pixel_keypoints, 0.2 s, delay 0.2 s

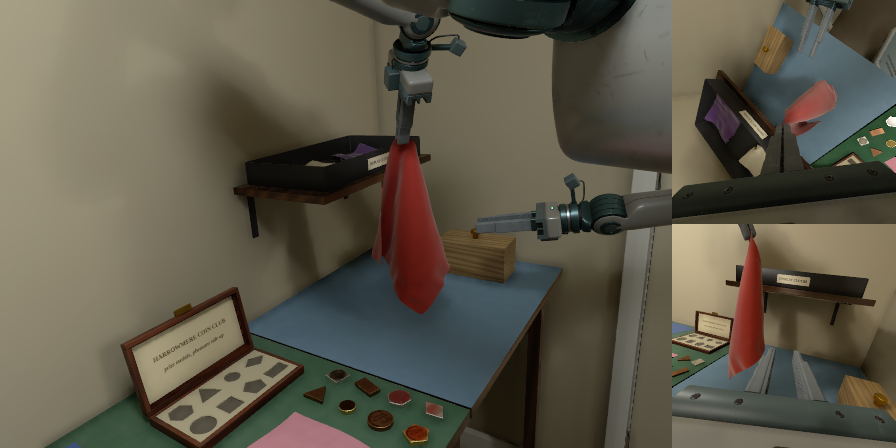R 340 2 1132, -91 9 41, 37 -30 88, 32. L 139 -183 1019, 1 68 73, 22 71 -67, 2. Base. Camera 589, -8 -95 -30

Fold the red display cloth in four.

L570289503565372500564366497 B500500500
